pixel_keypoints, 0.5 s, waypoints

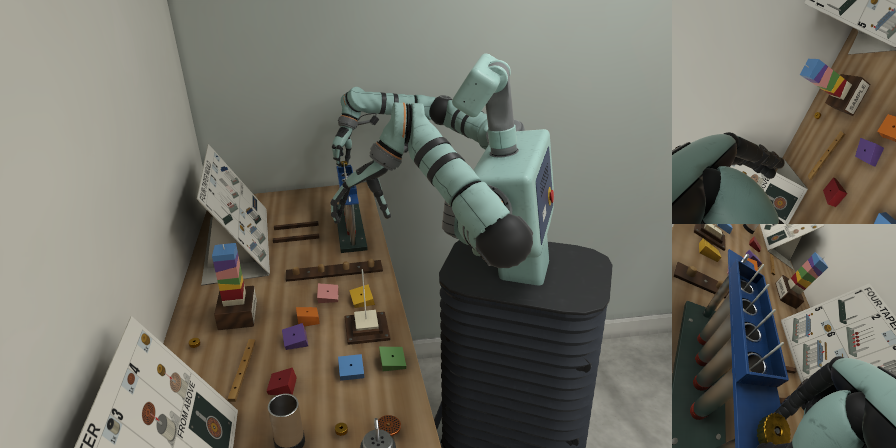R 23 -197 1836, 9 87 48, -64 42 -64, 11, tips 12 22 104, 13 55 105, 6 36 55. L 52 -18 1135, 8 96 27, 99 -6 -10, 81, tips 13 10 103, 18 -89 104, 3 -90 105. Base. Camera 1748, -9 -88 -47

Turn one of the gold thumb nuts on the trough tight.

R503355500509409494503409507t503510497i502489497m500501498 L521397500 B500500500
